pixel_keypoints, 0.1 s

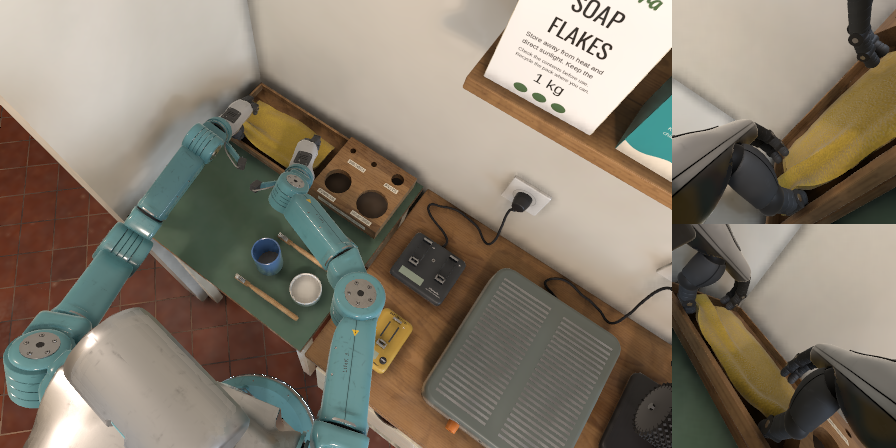R -72 -152 1213, 6 8 100, 29 -96 6, 68, tips 15 8 126, 21 92 126, 4 91 126. L -231 -259 1252, 0 2 100, -43 90 -1, 54, tips 15 -14 124, 21 -83 125, 4 -83 126. Base. Camera 1106, 3 -38 -92

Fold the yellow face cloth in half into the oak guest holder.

R463391498463438497475379498t500488498i500503499m500504499 L400332497403371497416327497t500508500i500498500m500497500 B500500500
